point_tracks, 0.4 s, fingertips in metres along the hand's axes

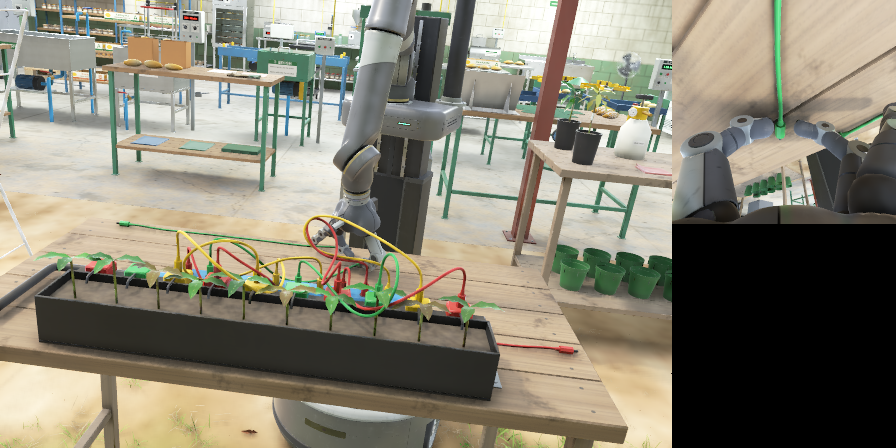R 51 91 1402, 2 84 54, -69 -38 62, 24, tips 0 -25 158, 30 125 157, 0 23 160, -30 125 157. Base. Camera 572, 9 -94 -34
0: (355.8, 218.8, 1.337)
1: (362.4, 264.4, 1.389)
2: (349.5, 256.8, 1.416)
3 thumb: (0.000, -0.025, 0.158)
4 index: (0.030, 0.125, 0.157)
5 middle: (0.000, 0.023, 0.160)
6 ring: (-0.030, 0.125, 0.157)
base: (0.000, 0.000, 0.000)

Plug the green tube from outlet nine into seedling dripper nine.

0: (355.5, 223.0, 1.341)
1: (362.1, 268.3, 1.392)
2: (349.2, 260.7, 1.419)
6 ring: (-0.030, 0.124, 0.157)
